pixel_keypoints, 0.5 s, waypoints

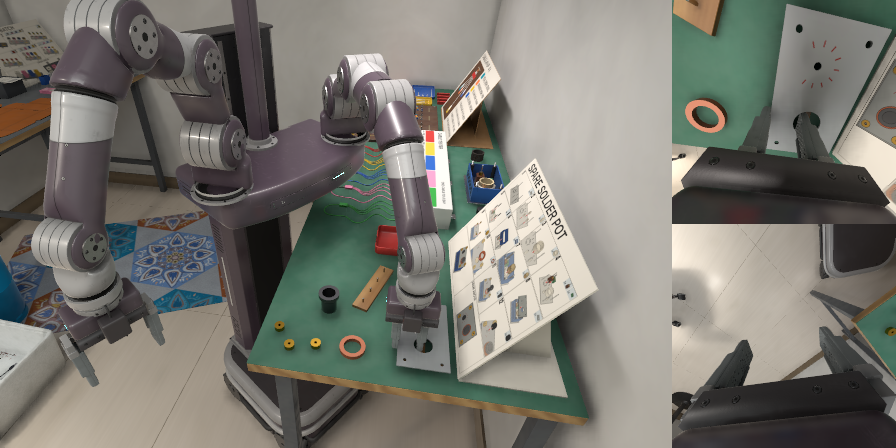R -331 205 643, 0 81 59, 70 -42 58, 94. L 141 230 807, 0 81 58, 99 10 -14, 37. Base. Camera 1482, 0 -81 -58

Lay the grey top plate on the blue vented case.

R265613500 L585541439589617445564613444 B500500500
